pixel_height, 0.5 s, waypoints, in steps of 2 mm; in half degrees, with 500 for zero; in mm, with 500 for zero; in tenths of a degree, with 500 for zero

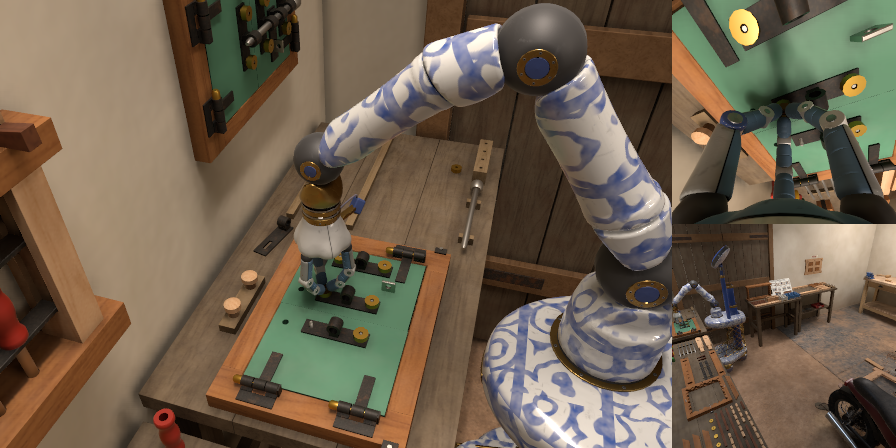R -30 694 684, 0 100 0, 34 -1 -94, 6, tips 0 -11 146, 10 5 146, -9 5 146. Base. Camera 1557, -1 64 77, 100 1 0

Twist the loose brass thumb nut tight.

R324284429501638499501t500500500i499502502m499501502 B500500500
